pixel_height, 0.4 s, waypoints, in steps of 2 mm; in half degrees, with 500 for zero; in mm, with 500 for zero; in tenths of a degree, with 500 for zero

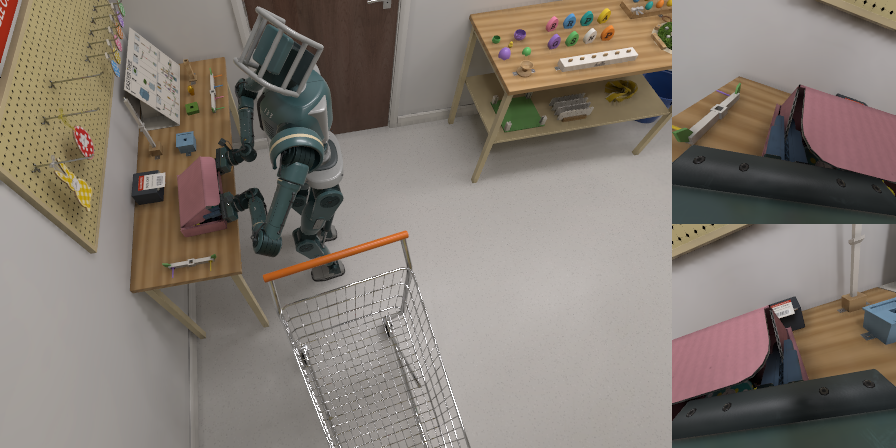R -630 1503 1132, -96 21 -16, -15 8 99, 2. L -578 1503 893, -95 21 -25, -27 -7 96, 2. Base. Camera 2412, -4 87 49, 100 4 0

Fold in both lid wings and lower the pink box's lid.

R204168447508492514498 L208216448488509510498 B500500500
